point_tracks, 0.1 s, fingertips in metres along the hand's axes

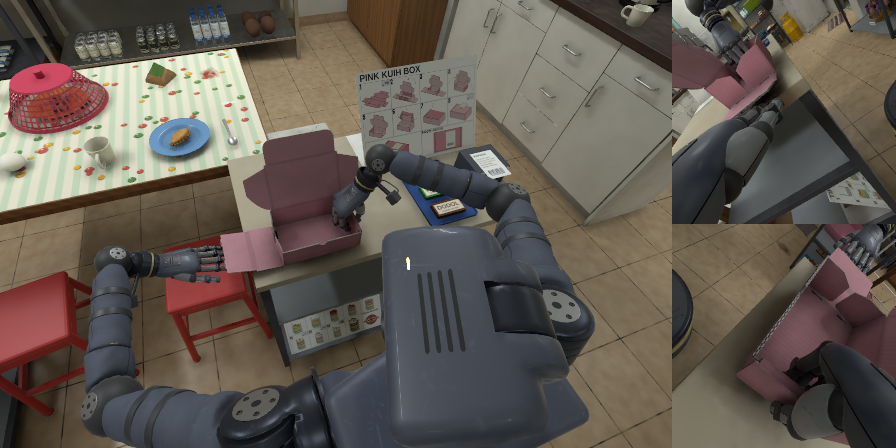R 47 0 983, 15 53 84, -91 41 -10, 4, tips 16 42 123, 22 62 126, 4 61 123, -12 60 121, -27 60 109. L -354 154 930, 22 51 83, -91 40 -1, 30, tips 55 -104 74, 26 -144 97, 4 -154 102, -17 -145 97, -40 -123 85. Base. Camera 1596, 3 -60 -80
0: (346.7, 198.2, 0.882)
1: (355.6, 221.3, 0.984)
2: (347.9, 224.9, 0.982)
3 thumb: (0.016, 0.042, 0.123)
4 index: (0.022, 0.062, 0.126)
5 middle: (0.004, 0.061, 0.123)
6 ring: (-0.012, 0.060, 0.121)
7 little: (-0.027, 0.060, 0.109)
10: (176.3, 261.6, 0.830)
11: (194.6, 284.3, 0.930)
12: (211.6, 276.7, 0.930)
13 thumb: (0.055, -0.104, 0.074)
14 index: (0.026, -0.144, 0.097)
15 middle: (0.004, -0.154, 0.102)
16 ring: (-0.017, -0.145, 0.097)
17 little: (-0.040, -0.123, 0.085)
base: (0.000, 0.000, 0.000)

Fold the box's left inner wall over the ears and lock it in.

0: (346.6, 198.3, 0.882)
1: (355.0, 221.6, 0.984)
2: (348.6, 224.5, 0.982)
3 thumb: (0.017, 0.059, 0.115)
4 index: (0.021, 0.053, 0.123)
5 middle: (0.004, 0.055, 0.120)
10: (176.1, 261.7, 0.830)
11: (194.4, 284.4, 0.930)
12: (211.7, 276.7, 0.930)
15 middle: (0.004, -0.154, 0.101)
16 ring: (-0.018, -0.144, 0.098)
17 little: (-0.040, -0.122, 0.086)
